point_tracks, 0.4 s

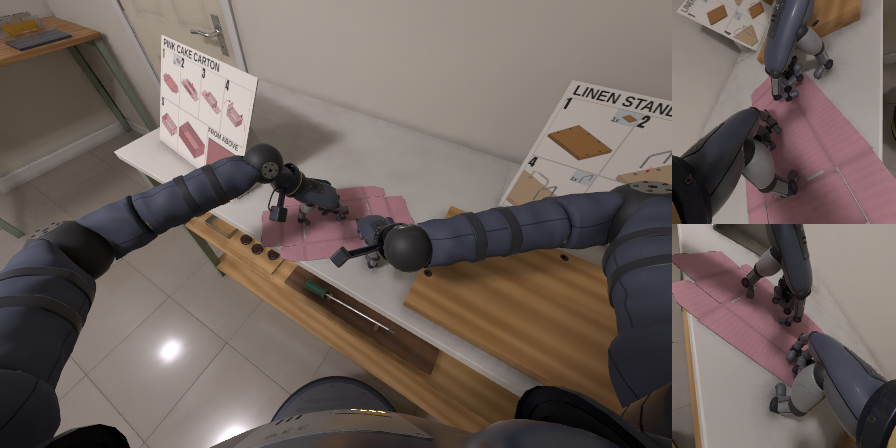R 68 59 612, -2 54 84, -22 -82 53, 23, tips 16 21 106, 16 74 107, 6 43 74, -10 40 66, -22 39 59. L -31 -6 648, -1 55 84, -99 12 -9, 42, tips 14 -7 116, 14 -85 117, 6 -44 74, -10 -41 66, -22 -39 60. Base. Head -4 53. Camera 518, 0 -61 -79
0: (370.7, 219.9, 0.512)
1: (366.6, 256.2, 0.601)
2: (361.5, 240.3, 0.623)
3: (0.016, 0.021, 0.106)
4: (0.016, 0.074, 0.107)
5: (0.006, 0.043, 0.074)
6: (-0.010, 0.040, 0.066)
7: (-0.022, 0.039, 0.059)
10: (320.9, 189.0, 0.548)
11: (310.2, 222.1, 0.645)
12: (334.9, 219.0, 0.651)
13: (0.014, -0.007, 0.116)
14: (0.014, -0.085, 0.117)
15: (0.006, -0.044, 0.074)
16: (-0.010, -0.041, 0.066)
17: (-0.022, -0.039, 0.060)
base: (0.000, 0.000, 0.000)
head: (-0.072, 0.919)

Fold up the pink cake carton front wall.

0: (369.6, 213.8, 0.521)
1: (365.7, 250.2, 0.611)
2: (360.6, 234.4, 0.634)
3: (0.016, 0.020, 0.107)
7: (-0.021, 0.040, 0.060)
10: (320.4, 195.8, 0.568)
11: (310.5, 227.6, 0.664)
12: (334.0, 224.8, 0.670)
13: (0.016, -0.009, 0.118)
14: (0.015, -0.086, 0.119)
17: (-0.021, -0.039, 0.060)
